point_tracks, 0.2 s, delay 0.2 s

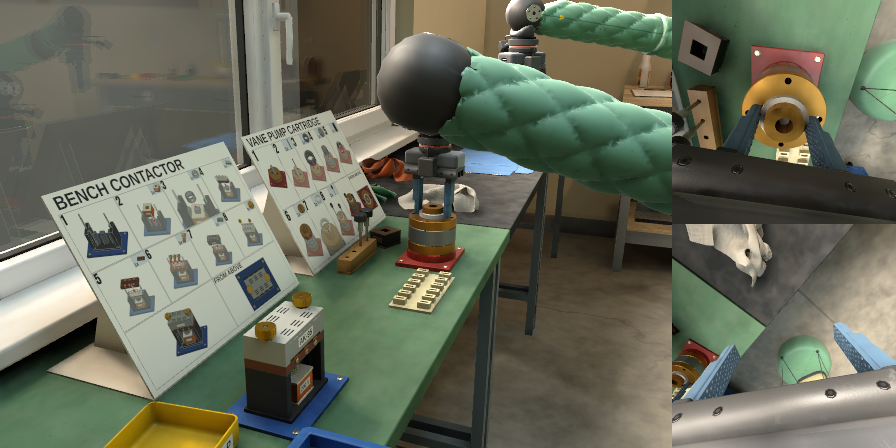R 440 -289 1543, 1 96 30, 87 -15 47, 110. L 197 -30 1303, 1 95 30, 85 15 -50, 52. Camera 474, -1 -95 -30
0: (521.5, 51.8, 1.508)
1: (497.4, 105.0, 1.513)
2: (537.0, 101.6, 1.574)
10: (434.0, 150.3, 1.267)
11: (448.4, 211.0, 1.285)
12: (415.5, 206.0, 1.321)

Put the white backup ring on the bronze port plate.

0: (521.4, 51.8, 1.508)
1: (497.4, 105.1, 1.513)
2: (537.0, 101.6, 1.574)
10: (433.9, 148.9, 1.266)
11: (451.8, 210.1, 1.280)
12: (412.1, 204.2, 1.324)
